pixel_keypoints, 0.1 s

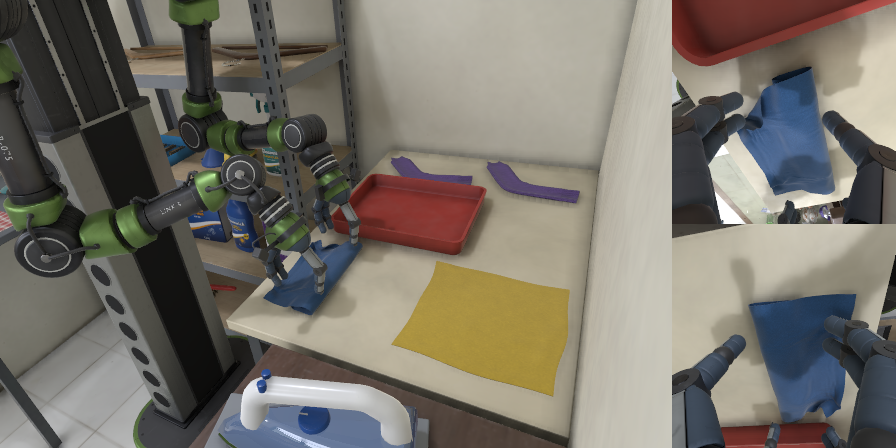R -73 113 890, 14 84 52, -85 -17 50, 76, tips 0 -47 145, 12 46 147, -12 46 147. L 8 18 1025, 13 85 51, 64 32 -70, 76, tips 0 47 145, 12 -47 147, -12 -46 146. Base. Camera 592, -11 -84 -53

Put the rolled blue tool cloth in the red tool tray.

R452509496483591501444579492t500500500i500500500m500500500 L497440498517520503490501494t500499500i500500500m500499500 B500500500
